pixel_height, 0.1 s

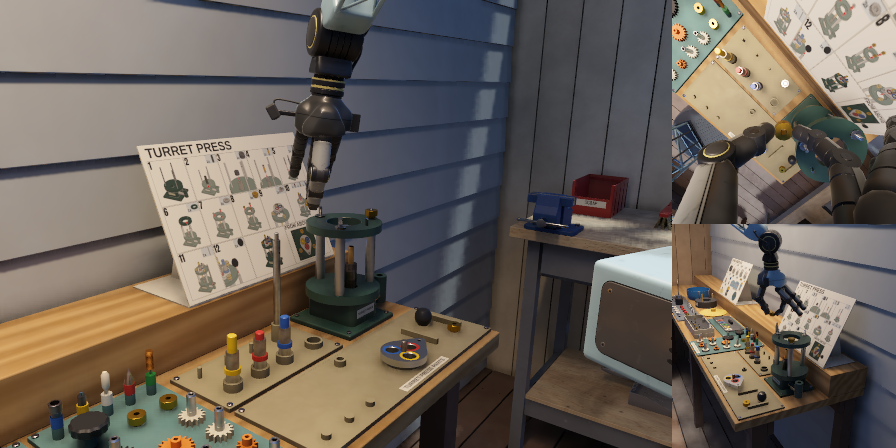R -38 200 1050, -13 99 0, -12 -2 99, 22, tips 0 -24 177, 30 126 155, 0 21 178, -30 126 155. Camera 488, 0 24 97, 100 -2 0

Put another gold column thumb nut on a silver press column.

R327188290500462500485t500505499i500500500m500492497r500500500
